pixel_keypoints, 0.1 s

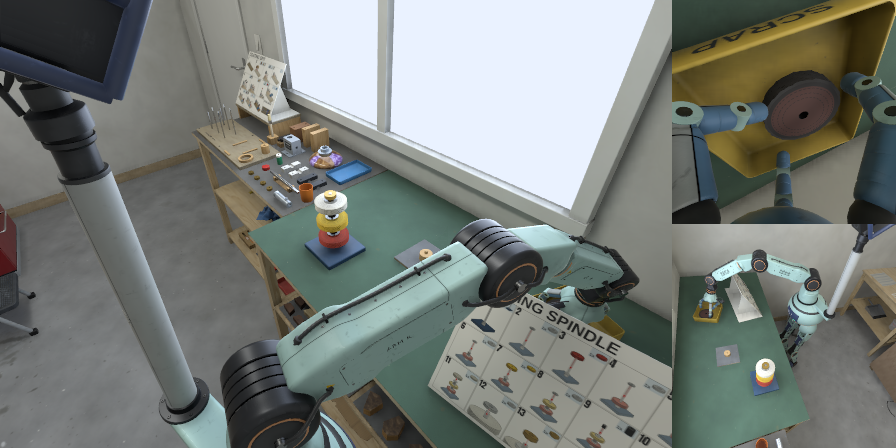R 579 240 919, 19 57 80, 39 -79 47, 92, tips 0 -26 133, 60 33 147, -60 33 146. Base. Camera 824, -6 -79 -61

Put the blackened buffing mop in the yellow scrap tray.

R752596474732662474736596479t500500499i500501500m500500500 B500500500
